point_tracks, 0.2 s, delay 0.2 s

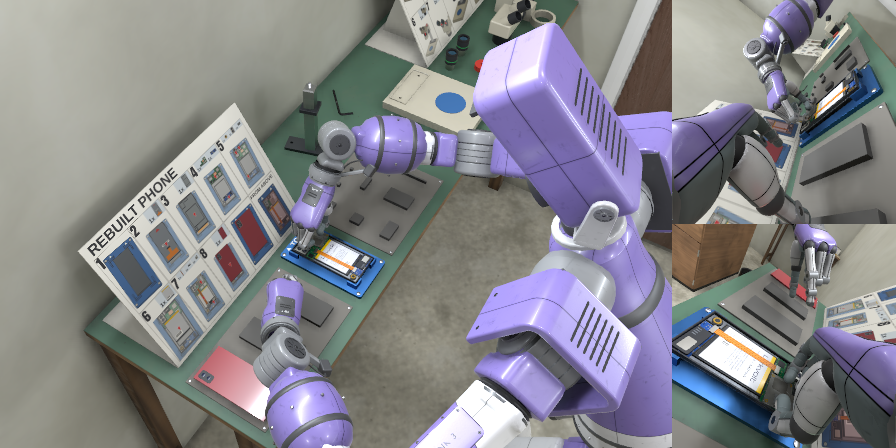R -44 33 1417, -2 63 78, -52 65 -55, 8, tips 17 31 106, 18 63 108, 6 44 74, -10 40 66. L -103 149 1277, -26 14 95, -18 96 -19, 55, tips 15 1 125, 15 -94 126, 6 -44 74, -10 -40 66. Base. Camera 1159, 0 -61 -79
0: (313.5, 201.3, 1.324)
1: (317.3, 234.5, 1.424)
2: (310.2, 243.3, 1.409)
3: (0.017, 0.031, 0.106)
4: (0.018, 0.063, 0.108)
5: (0.006, 0.044, 0.074)
6: (-0.010, 0.040, 0.066)
10: (293.1, 299.7, 1.162)
11: (276.3, 321.6, 1.269)
12: (284.2, 282.2, 1.284)
13: (0.015, 0.001, 0.125)
14: (0.015, -0.094, 0.126)
15: (0.006, -0.044, 0.074)
16: (-0.010, -0.040, 0.066)
base: (0.000, 0.000, 0.000)

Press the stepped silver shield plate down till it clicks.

0: (313.6, 204.9, 1.332)
1: (317.7, 237.2, 1.434)
2: (309.9, 246.9, 1.417)
3: (0.018, 0.029, 0.107)
10: (293.0, 299.6, 1.162)
11: (276.2, 321.6, 1.270)
12: (284.1, 282.2, 1.284)
14: (0.015, -0.095, 0.126)
